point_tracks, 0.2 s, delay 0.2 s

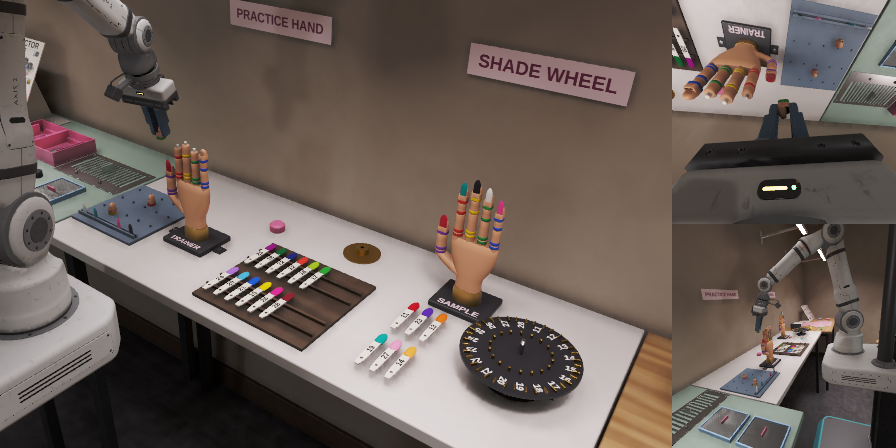R -384 -207 1389, 7 71 70, -93 -22 31, 16. Base. Camera 1558, 4 -87 -49
0: (144.0, 80.4, 1.305)
1: (166.0, 129.6, 1.383)
2: (152.3, 126.8, 1.394)
base: (0.000, 0.000, 0.000)

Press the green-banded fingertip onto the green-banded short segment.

0: (166.3, 52.6, 1.253)
1: (174.8, 103.5, 1.339)
2: (165.0, 104.2, 1.333)
